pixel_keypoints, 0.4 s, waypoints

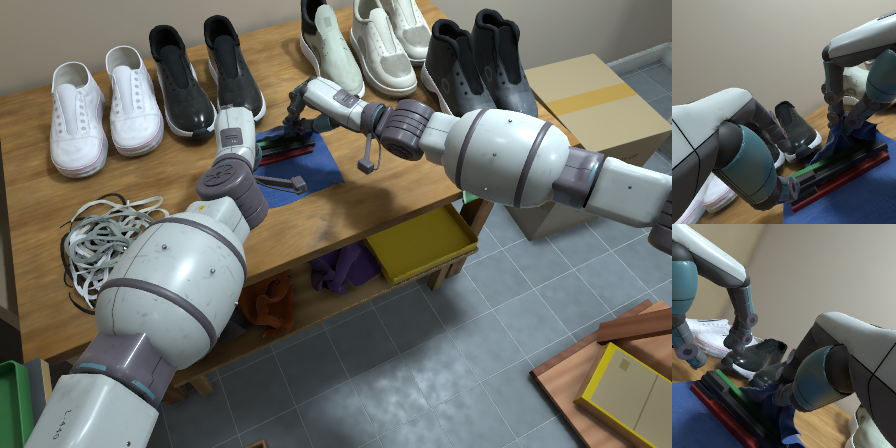R -85 -209 920, -62 13 77, -56 -77 -32, 0, tips 21 47 155, 30 62 155, 6 60 155. L -173 -153 877, -9 1 100, 21 98 1, 36, tips 21 -30 153, 30 -86 154, 5 -87 154. Base. Camera 1495, 1 -56 -83

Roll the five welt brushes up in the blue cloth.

R499342500463368499458355498t502521493i499491496m500496498 L402361500413404500407357500t500500500i500500500m500500500
